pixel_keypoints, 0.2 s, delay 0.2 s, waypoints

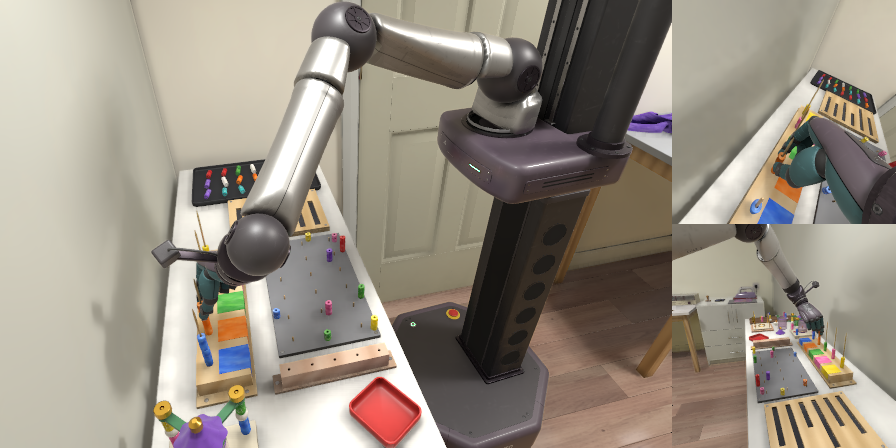R -216 136 705, -31 84 45, -38 -54 75, 1, tips 15 35 125, 16 58 126, 7 45 64, -10 42 58, -22 42 52. Base. Camera 611, -1 -81 -59

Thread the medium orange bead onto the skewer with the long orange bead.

R381537503368630506367620500t501510497i501493497m500500500r499501499l501499501 B500500500
